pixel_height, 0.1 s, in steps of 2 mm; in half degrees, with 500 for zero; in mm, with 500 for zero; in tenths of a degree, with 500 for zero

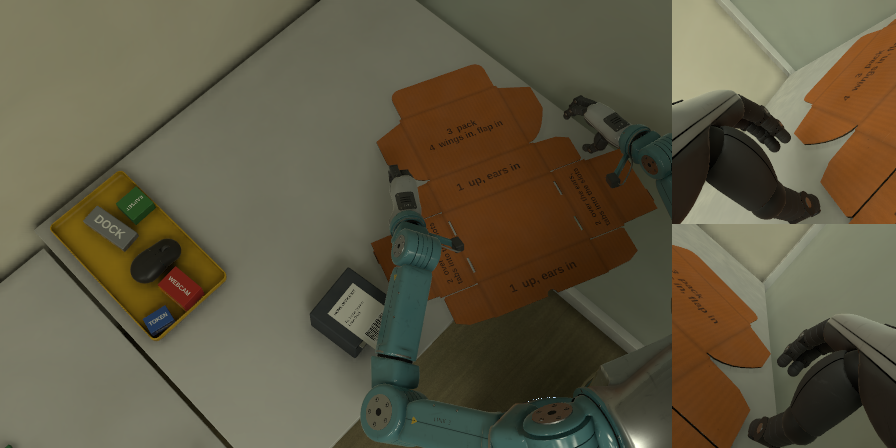R 493 1361 809, -18 93 32, -46 -37 81, 61, tips 15 9 124, 21 84 125, 4 85 125. L 118 1360 655, -6 93 37, 14 38 -92, 61, tips 16 -9 125, 21 -85 125, 4 -85 125. Base. Camera 2180, -1 92 40, 100 1 0

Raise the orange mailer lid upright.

R577135409497499503502t500498500i500502500m500502500 L399194411501499492498t499498500i500503500m500502500
